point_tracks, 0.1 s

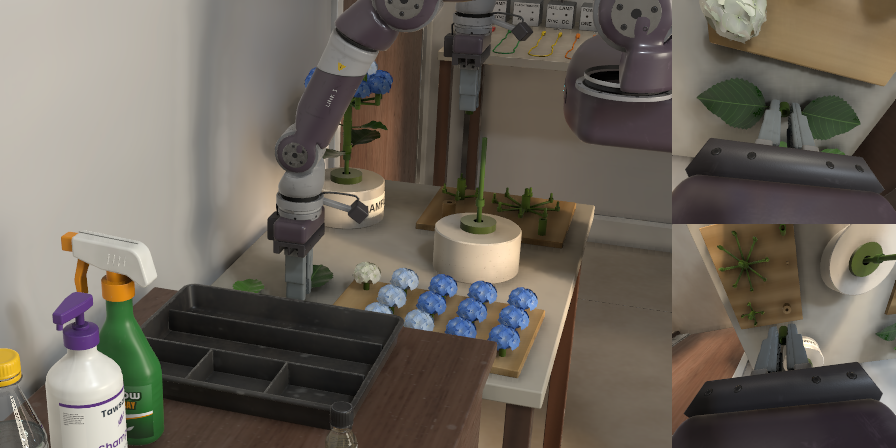R 230 -211 1890, -1 93 37, -30 35 -89, 13. L -56 97 1660, -3 93 38, -30 35 -88, 15. Base. Camera 1446, 2 -93 -37
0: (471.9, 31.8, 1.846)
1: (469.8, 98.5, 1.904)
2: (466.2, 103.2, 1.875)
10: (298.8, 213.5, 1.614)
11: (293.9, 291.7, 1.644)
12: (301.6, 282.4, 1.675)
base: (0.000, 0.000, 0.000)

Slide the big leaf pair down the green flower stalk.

0: (471.9, 31.8, 1.846)
1: (469.1, 99.4, 1.899)
2: (466.9, 102.3, 1.881)
10: (301.0, 206.9, 1.612)
11: (297.6, 283.3, 1.648)
12: (302.0, 278.0, 1.666)
